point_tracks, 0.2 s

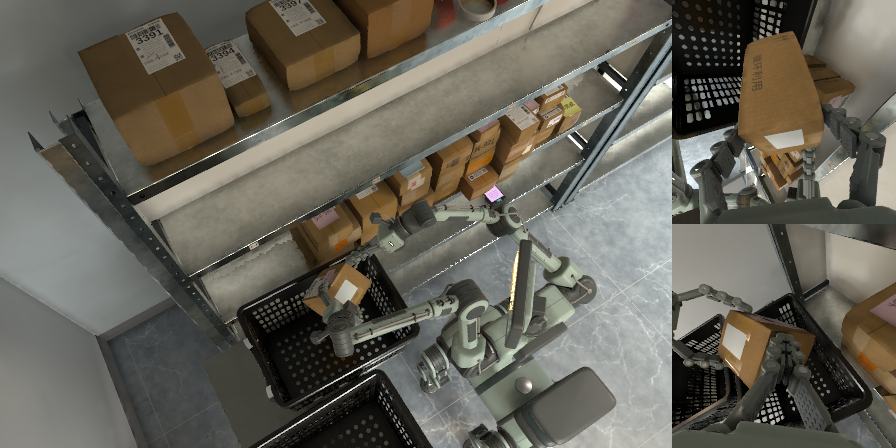R 46 101 1491, -76 52 39, 6 -54 84, 0. L 11 203 1464, -1 -27 96, -76 -62 -18, 101. Camera 2669, -4 -46 -89
0: (385.1, 237.0, 1.444)
1: (351.1, 260.9, 1.483)
2: (351.3, 256.6, 1.500)
10: (340.0, 315.4, 1.348)
11: (322.4, 283.4, 1.453)
12: (355.7, 309.4, 1.475)

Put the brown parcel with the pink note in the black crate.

0: (382.7, 249.4, 1.474)
1: (350.9, 272.5, 1.521)
2: (352.0, 268.5, 1.538)
10: (335.4, 323.2, 1.390)
11: (323.5, 291.5, 1.498)
12: (352.5, 317.3, 1.513)
